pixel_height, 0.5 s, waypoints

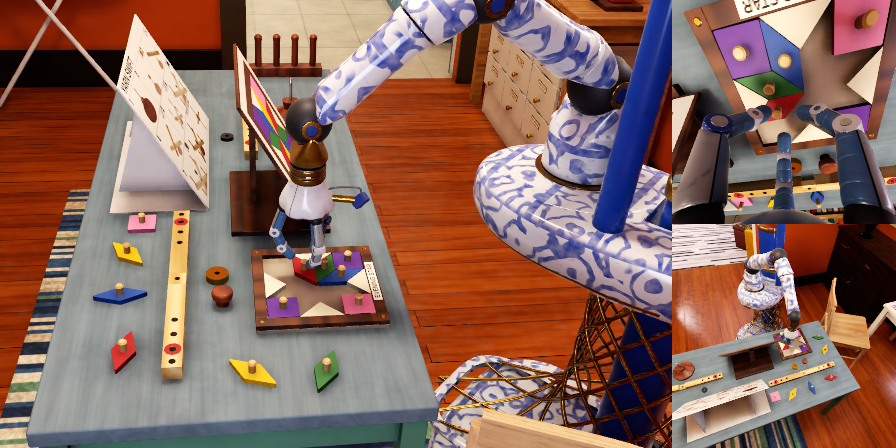R -19 776 1125, 0 100 1, -57 1 -82, 33, tips 0 -25 147, 21 13 147, -21 13 146. Base. Camera 834, 2 54 84, 100 -4 0

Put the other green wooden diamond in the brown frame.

R323315072500478500499t500500500i499499500m500500500
